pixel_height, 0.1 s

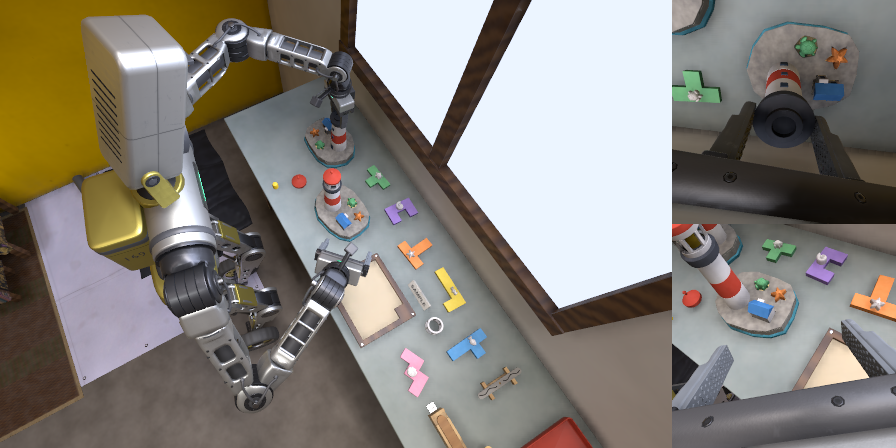R 35 987 332, 24 67 71, 95 0 -32, 110. L 13 988 777, 0 100 1, -42 -1 91, 56. Base. Camera 1175, 0 92 38, 100 0 0

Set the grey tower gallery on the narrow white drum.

R346249187 L338118179500500500495 B500500500
